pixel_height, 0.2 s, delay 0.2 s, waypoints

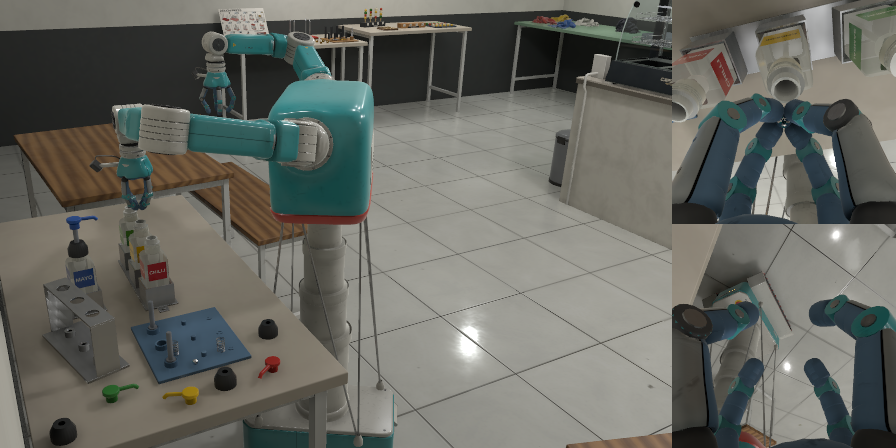R -378 528 2192, 1 100 0, 96 -1 28, 49, tips 0 -31 123, 31 0 123, 0 31 123, -31 0 123. L -472 611 1534, 1 100 -1, -88 1 48, 7, tips 0 10 122, 10 0 123, 0 -11 123, -10 0 122. Base. Camera 825, 1 39 92, 100 -2 0

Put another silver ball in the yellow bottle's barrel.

R217108297501501500499t500500500i499500500m500499500r501500500 L138206206500500500493t500491495i486500492m500514492r514500492 B500500501
